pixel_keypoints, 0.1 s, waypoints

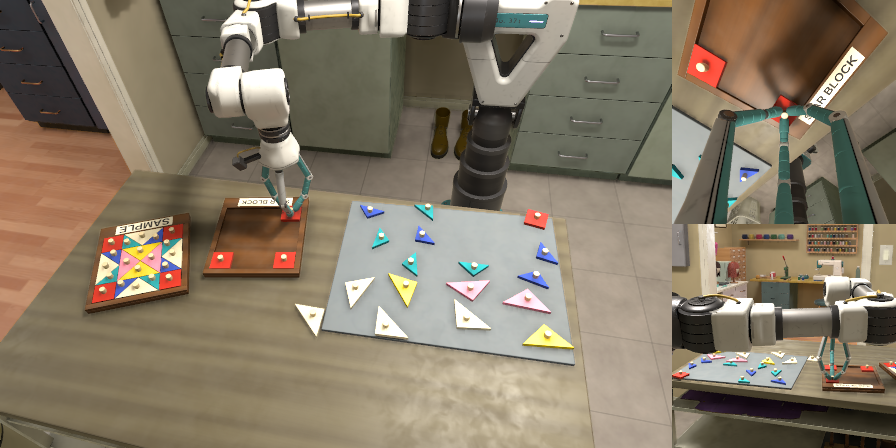R -101 -33 1025, 7 67 74, 1 -74 67, 7, tips 0 -9 199, 9 6 199, -9 5 199. Base. Camera 758, -7 -67 -73

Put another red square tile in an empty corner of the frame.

R447416503454482505454472500t500506498i490495496m508495497 B500500500
